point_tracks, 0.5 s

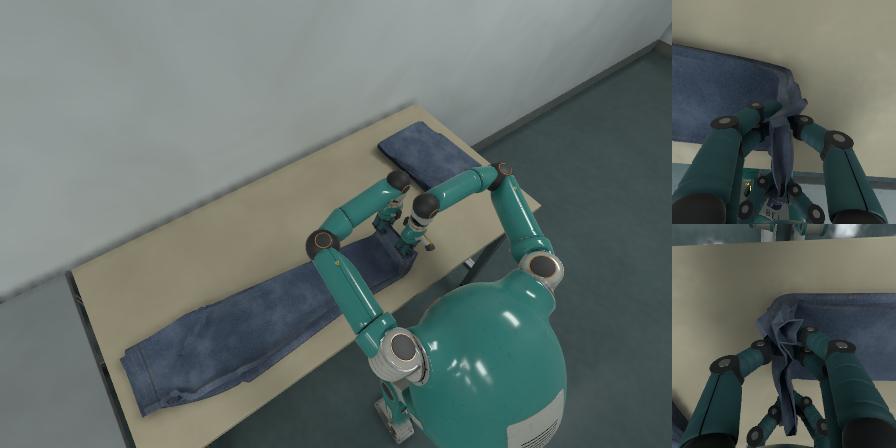R 231 87 1261, -8 59 81, -81 43 -40, 1, tips 0 -11 145, 12 8 145, -12 7 146. L 168 12 1312, -6 57 82, 81 -45 37, 1, tips 0 8 146, 12 -10 146, -12 -10 146. Base. Camera 1195, 3 -56 -83
0: (414.4, 228.6, 1.165)
1: (407.7, 248.1, 1.266)
2: (402.9, 251.0, 1.257)
3: (0.000, -0.011, 0.145)
4: (0.012, 0.008, 0.145)
5: (-0.012, 0.007, 0.146)
10: (390.3, 205.2, 1.214)
11: (386.5, 225.2, 1.316)
12: (381.8, 228.0, 1.308)
13: (0.000, 0.008, 0.146)
14: (0.012, -0.010, 0.146)
15: (-0.012, -0.010, 0.146)
base: (0.000, 0.000, 0.000)

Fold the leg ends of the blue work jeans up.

0: (406.3, 227.8, 1.118)
1: (400.3, 248.0, 1.219)
2: (395.6, 250.9, 1.211)
3: (0.000, 0.019, 0.126)
4: (0.012, -0.014, 0.134)
5: (-0.012, -0.018, 0.133)
10: (381.4, 203.5, 1.168)
11: (378.4, 224.2, 1.270)
12: (373.8, 227.0, 1.263)
13: (0.000, -0.023, 0.125)
14: (0.012, 0.013, 0.134)
15: (-0.012, 0.013, 0.134)
